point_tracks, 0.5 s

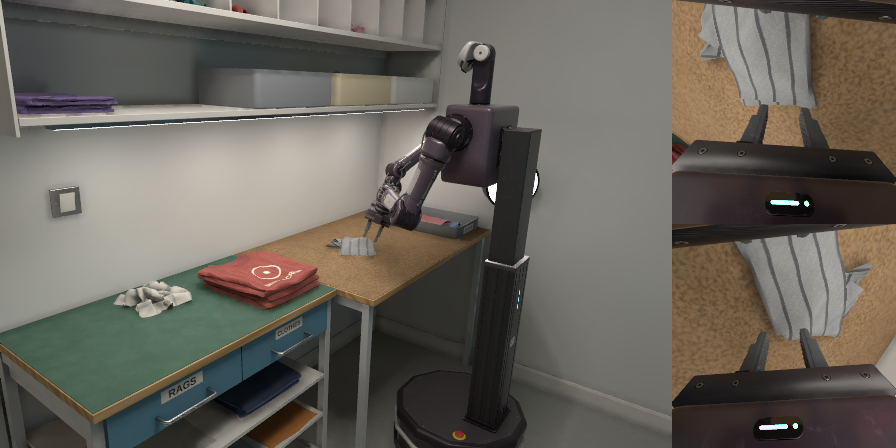R 171 25 2223, -35 88 32, -91 -40 9, 40. L 147 54 2117, -36 88 32, 91 40 -9, 40. Base. Camera 1517, 3 -96 -28
0: (383.4, 204.7, 2.184)
1: (379.3, 231.2, 2.220)
2: (367.0, 225.9, 2.225)
10: (380.5, 210.7, 2.079)
11: (376.0, 238.5, 2.115)
12: (363.1, 232.8, 2.120)
base: (0.000, 0.000, 0.000)

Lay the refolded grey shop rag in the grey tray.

0: (382.7, 204.1, 2.144)
1: (379.5, 231.2, 2.182)
2: (367.5, 224.8, 2.204)
10: (371.0, 209.3, 2.047)
11: (367.9, 237.7, 2.084)
12: (355.4, 230.8, 2.106)
